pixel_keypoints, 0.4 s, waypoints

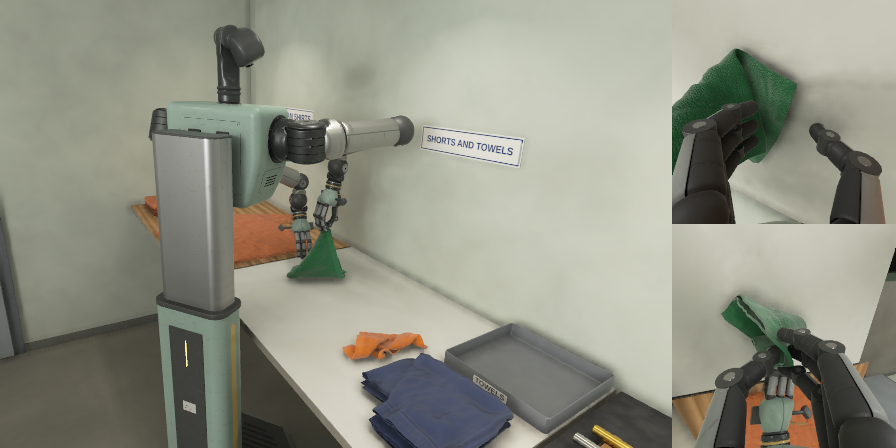R -46 10 1656, -23 96 15, -76 -8 -65, 4, tips 0 -11 145, 23 2 145, 0 10 148, -23 -2 145. L -137 125 1810, 10 98 -18, -17 20 96, 59, tips 0 39 145, 23 -37 146, 0 -38 146, -23 -38 147. Base. Camera 722, 5 -95 -30

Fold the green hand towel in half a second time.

R494446494492493498490493502t500516492i500496498m500488495r500495498 L458494500463537510462535502t500500500i500500500m500500500 B500500500
